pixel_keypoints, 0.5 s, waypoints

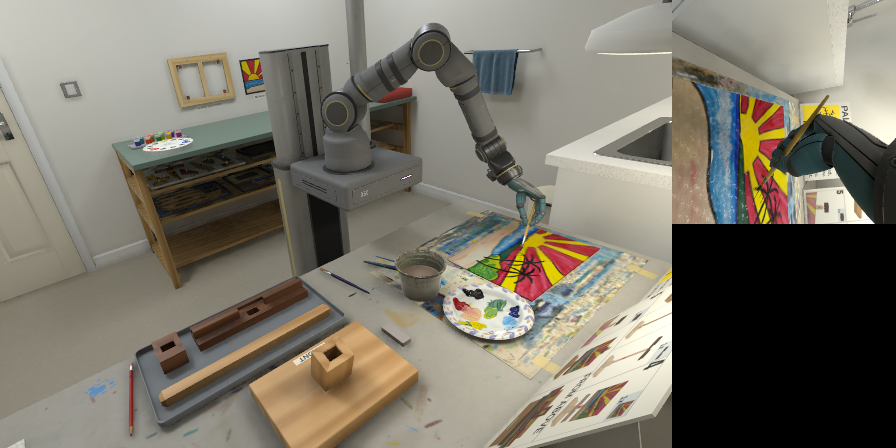R 501 -6 985, -8 100 1, 93 8 -35, 0, tips 13 35 105, 17 45 105, 3 46 106. Base. Camera 551, -10 -89 -45

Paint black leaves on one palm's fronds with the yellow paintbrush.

R695429509686497509695498509t499505498i500498499m501495497 B500500500
